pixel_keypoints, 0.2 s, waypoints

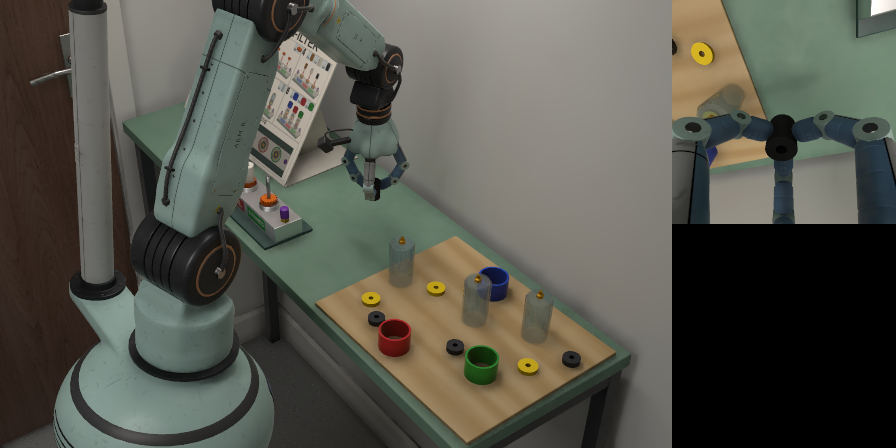R 66 -61 1766, 1 82 58, 16 -57 80, 20, tips 0 -19 132, 15 8 132, -16 8 132. Base. Camera 1991, -1 -81 -59

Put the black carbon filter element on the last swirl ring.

R508351513507442516509431509t500504498i493496496m507496496 B500500500
